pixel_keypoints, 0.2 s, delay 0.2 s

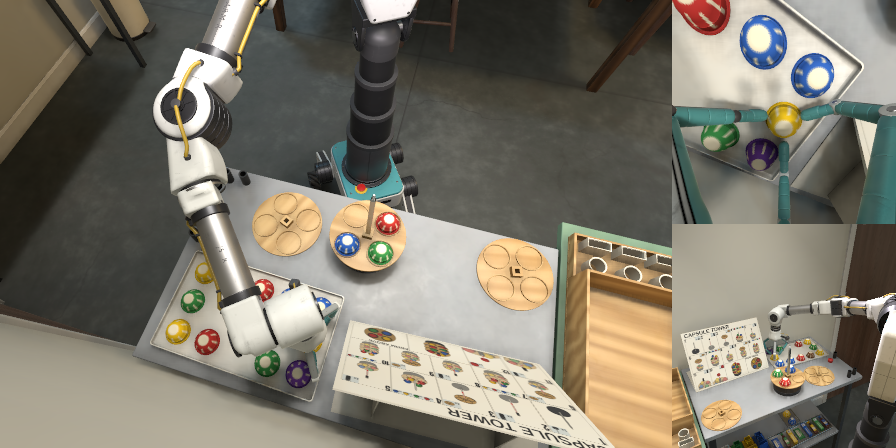R -59 261 843, 1 41 91, 96 26 -13, 50, tips 0 -31 171, 27 16 171, -27 16 170. Base. Camera 879, -1 -41 -91

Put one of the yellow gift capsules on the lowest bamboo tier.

R470662528459667525490681524t500499500i500500500m500500500 B500500500
